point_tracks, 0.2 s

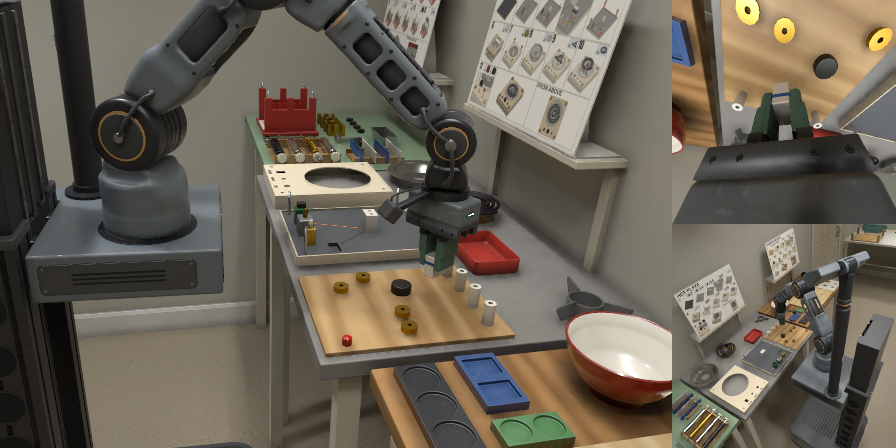R 155 51 925, -4 92 39, -68 -31 66, 17. Base. Camera 501, 5 -92 -40
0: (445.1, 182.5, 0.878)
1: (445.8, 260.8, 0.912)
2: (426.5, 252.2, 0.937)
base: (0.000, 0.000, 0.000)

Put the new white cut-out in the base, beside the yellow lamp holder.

0: (415.9, 169.9, 0.916)
1: (414.0, 243.0, 0.959)
2: (402.4, 239.8, 0.968)
base: (0.000, 0.000, 0.001)
